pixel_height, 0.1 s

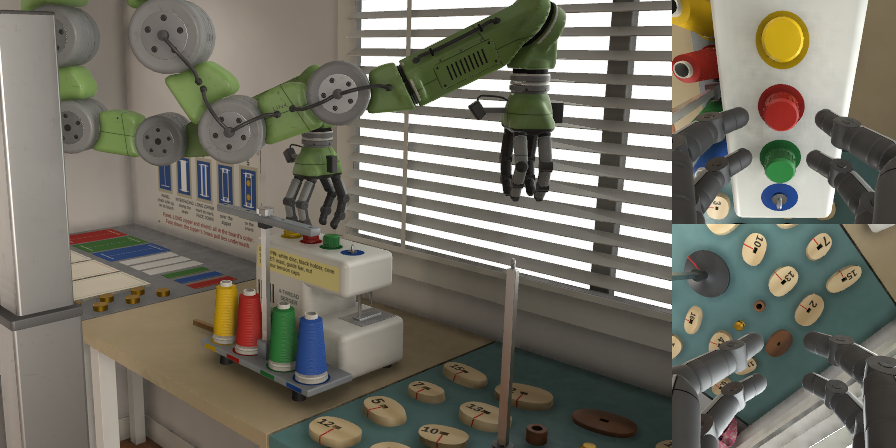R 294 215 1217, 0 100 0, -3 0 100, 30, tips 19 -23 147, 18 23 146, -18 23 146, -18 -23 146. L -34 331 1488, 0 100 1, 73 -1 68, 49, tips 19 31 146, 18 -35 146, -18 -34 146, -18 27 146. Base. Camera 606, 0 22 98, 100 -1 0

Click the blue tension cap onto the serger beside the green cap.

R522188391500500500501i500500500m500500500r500500500 L308212291500500500497t500501500i500503500m500502501r500503501 B500500500
